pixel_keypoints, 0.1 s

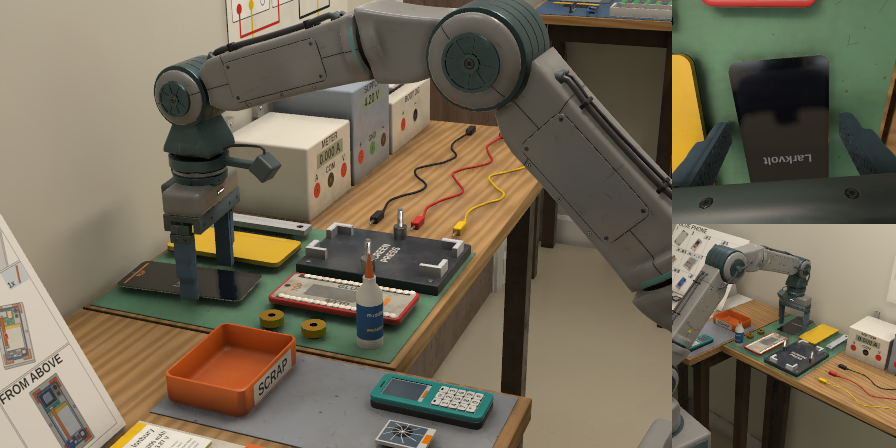R -154 58 1248, 2 93 37, -32 36 -88, 90. Base. Camera 539, -2 -93 -37

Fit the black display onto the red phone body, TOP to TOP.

R365434501
